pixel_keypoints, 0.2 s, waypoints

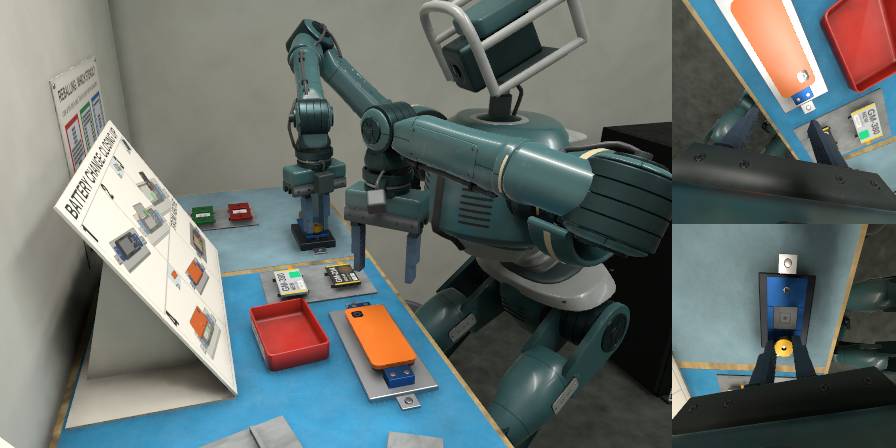R -39 1 1024, 1 92 40, 86 -21 47, 23. L 71 64 780, 0 92 38, -88 -18 43, 70. Base. Camera 442, -1 -92 -39

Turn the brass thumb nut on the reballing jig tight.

R478410500470502502488496498 L550447500 B500500500
